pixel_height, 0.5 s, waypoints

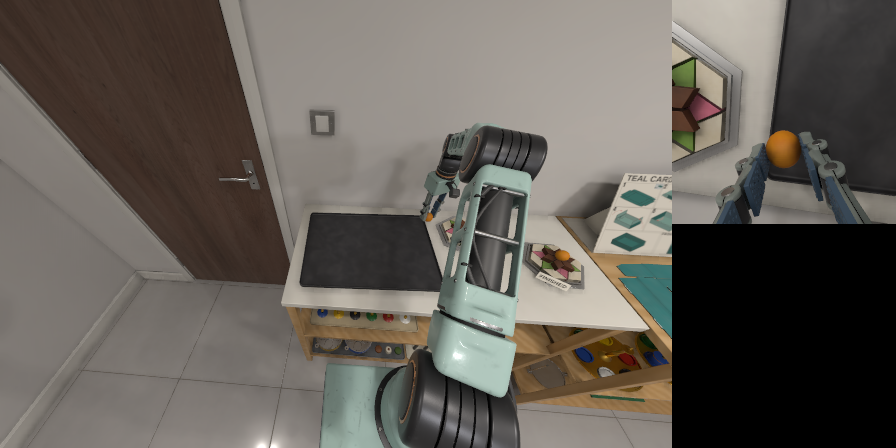R 363 611 626, 1 100 0, -94 1 -35, 35. Base. Camera 714, 0 73 68, 100 0 0

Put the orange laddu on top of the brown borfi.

R462215104501499500498
